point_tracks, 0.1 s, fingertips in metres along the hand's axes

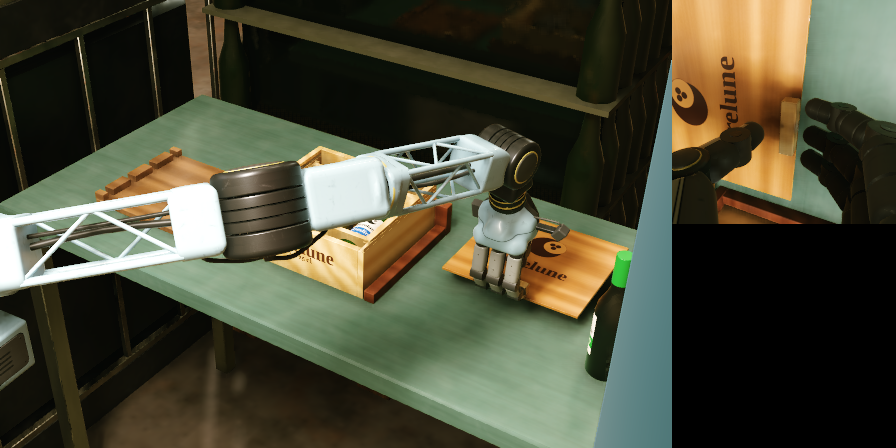R 308 83 1681, 16 68 72, -53 67 -51, 40, tips 0 -33 176, 30 29 178, 0 30 178, -30 30 178. Base. Camera 1943, 0 -84 -54
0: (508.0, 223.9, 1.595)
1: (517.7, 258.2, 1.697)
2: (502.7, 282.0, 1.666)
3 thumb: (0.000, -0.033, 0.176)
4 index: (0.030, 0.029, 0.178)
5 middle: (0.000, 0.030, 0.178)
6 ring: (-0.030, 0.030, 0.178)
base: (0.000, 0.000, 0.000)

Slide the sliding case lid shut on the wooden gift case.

0: (506.8, 232.6, 1.604)
1: (515.6, 267.9, 1.703)
2: (502.7, 288.4, 1.677)
3 thumb: (0.000, -0.028, 0.176)
4 index: (0.030, 0.024, 0.178)
5 middle: (0.000, 0.025, 0.178)
6 ring: (-0.030, 0.026, 0.178)
